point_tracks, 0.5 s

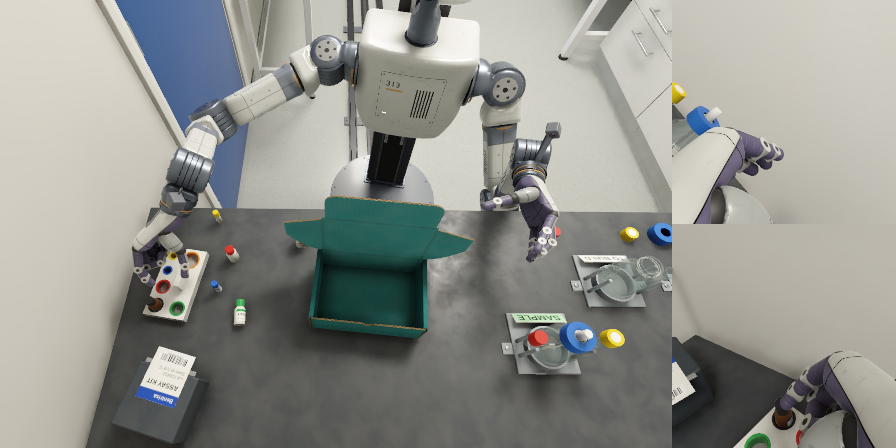R -340 105 745, 16 90 39, -96 23 -14, 32, tips 15 14 124, 15 79 125, 7 44 73, -10 40 63, -21 39 58. L 325 6 683, -81 47 -34, -58 -69 43, 96, tips 15 12 123, 21 -106 124, 4 -106 125, -13 -107 122, -28 -104 102. Base. Camera 1638, 1 -46 -89
0: (144.4, 221.2, 0.698)
1: (179.3, 272.1, 0.749)
2: (152.7, 278.6, 0.741)
3: (0.015, 0.014, 0.124)
4: (0.015, 0.079, 0.125)
5: (0.007, 0.044, 0.073)
6: (-0.010, 0.040, 0.063)
7: (-0.021, 0.039, 0.058)
10: (551.0, 197.2, 0.725)
11: (487.2, 205.0, 0.709)
12: (536.6, 248.7, 0.658)
13: (0.015, 0.012, 0.123)
14: (0.021, -0.106, 0.124)
15: (0.004, -0.106, 0.125)
16: (-0.013, -0.107, 0.122)
17: (-0.028, -0.104, 0.102)
base: (0.000, 0.000, 0.000)

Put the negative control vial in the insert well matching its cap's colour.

0: (195.0, 203.0, 0.735)
1: (221.8, 254.3, 0.784)
2: (196.6, 258.3, 0.779)
4: (0.015, 0.079, 0.126)
5: (0.007, 0.044, 0.074)
6: (-0.010, 0.040, 0.066)
7: (-0.021, 0.039, 0.059)
10: (551.0, 197.1, 0.725)
11: (487.2, 204.9, 0.708)
12: (536.6, 248.6, 0.658)
